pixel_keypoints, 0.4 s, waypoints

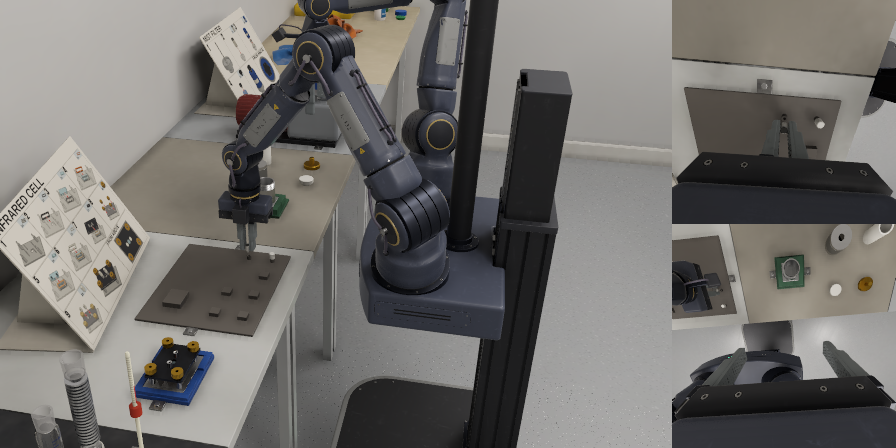R -46 -288 1683, -1 87 50, 20 -48 85, 110. L -200 46 1644, -1 87 50, 98 11 -17, 11. Base. Camera 900, 1 -87 -50

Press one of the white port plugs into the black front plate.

R479238500473328500485300500 L396464448404538450395536449 B500500500
